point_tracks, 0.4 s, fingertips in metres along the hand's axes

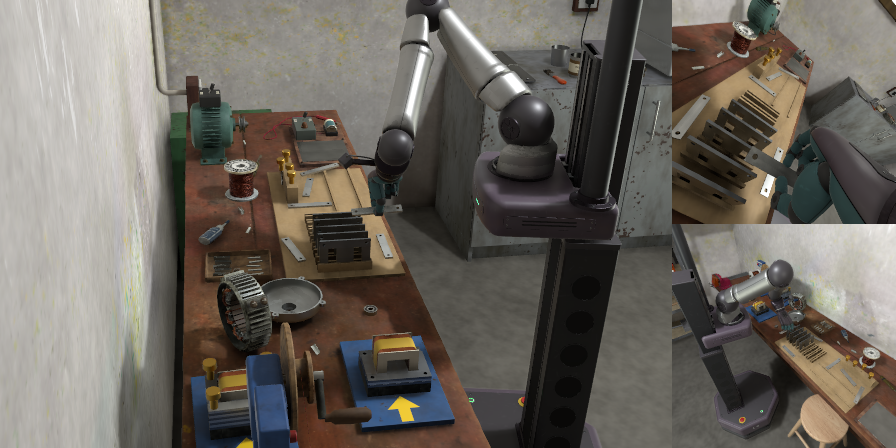R 94 -27 1920, -1 89 45, -11 -45 89, 6, tips 18 31 108, 18 59 107, 7 46 62, -10 43 56, -22 42 51. Base. Camera 994, 2 -89 -46
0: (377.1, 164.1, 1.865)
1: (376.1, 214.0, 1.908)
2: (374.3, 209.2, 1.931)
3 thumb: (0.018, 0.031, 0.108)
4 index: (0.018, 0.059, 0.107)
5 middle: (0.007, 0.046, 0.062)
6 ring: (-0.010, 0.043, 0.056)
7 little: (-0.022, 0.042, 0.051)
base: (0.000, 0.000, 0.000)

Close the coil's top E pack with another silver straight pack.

0: (389.8, 188.1, 1.751)
1: (388.3, 240.5, 1.795)
2: (386.8, 236.4, 1.812)
3 thumb: (0.019, 0.044, 0.099)
4 index: (0.020, 0.050, 0.103)
6 ring: (-0.010, 0.044, 0.055)
